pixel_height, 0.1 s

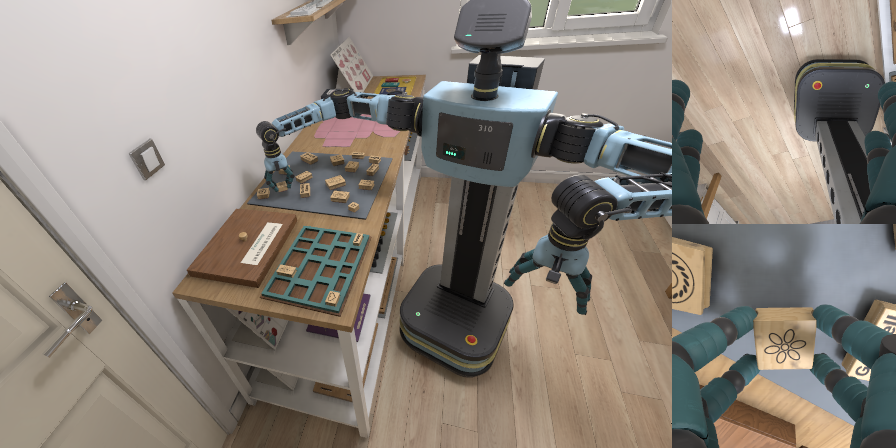R -306 715 1135, 0 100 0, 95 0 31, 33, tips 18 -24 131, 19 25 131, -19 25 131, -19 -24 131. L 359 596 450, 0 100 0, -80 0 60, 112, tips 19 66 131, 19 -66 131, -19 -66 131, -19 66 131. Base. Camera 777, -8 64 77, 99 12 0

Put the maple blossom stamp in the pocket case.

R283182082500477500485t500509497i500485495m500485495r500514495 L545287181500500500500 B500500500
